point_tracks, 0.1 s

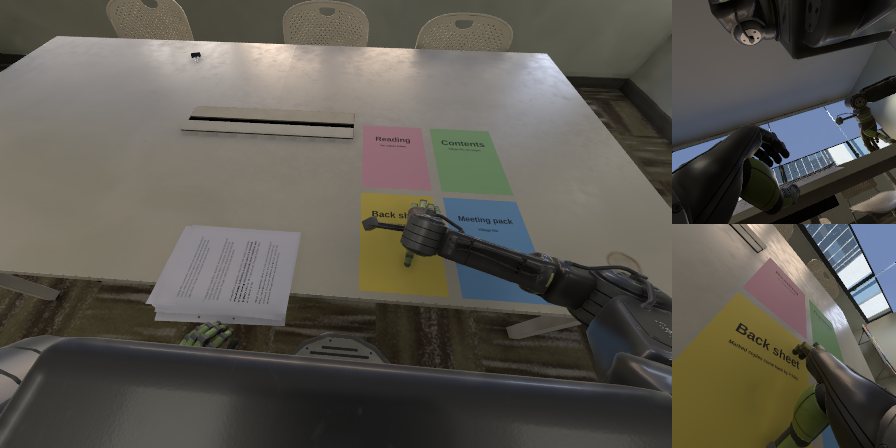R 201 35 655, 15 54 83, 30 -82 48, 96, tips 15 -36 106, 21 129 107, 4 131 108, -13 131 105, -31 125 83. L -222 239 516, 54 -58 61, -1 72 70, 39, tips 15 -20 124, 21 -74 125, 4 -74 125, -12 -75 122, -27 -77 109. Base. Head 5 58. Camera 1325, 0 -54 -84
0: (416.6, 209.7, 0.556)
1: (407.7, 255.8, 0.627)
2: (414.5, 218.5, 0.683)
3: (0.015, -0.036, 0.106)
4: (0.021, 0.129, 0.107)
5: (0.004, 0.131, 0.108)
6: (-0.013, 0.131, 0.105)
7: (-0.031, 0.125, 0.083)
10: (174.3, 396.4, 0.443)
11: (232.0, 343.5, 0.537)
12: (223.8, 332.3, 0.495)
13: (0.015, -0.020, 0.124)
14: (0.021, -0.074, 0.125)
15: (0.004, -0.074, 0.125)
16: (-0.012, -0.075, 0.122)
17: (-0.027, -0.077, 0.109)
base: (0.000, 0.000, 0.000)
head: (0.080, 1.005)

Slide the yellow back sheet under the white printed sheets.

0: (415.3, 213.2, 0.565)
1: (406.4, 258.2, 0.636)
2: (412.9, 221.1, 0.693)
3: (0.015, -0.036, 0.107)
5: (0.004, 0.130, 0.108)
7: (-0.031, 0.125, 0.084)
10: (194.3, 395.0, 0.451)
11: (245.2, 340.8, 0.546)
12: (238.2, 330.3, 0.504)
13: (0.015, -0.019, 0.124)
15: (0.004, -0.073, 0.125)
head: (0.079, 1.003)
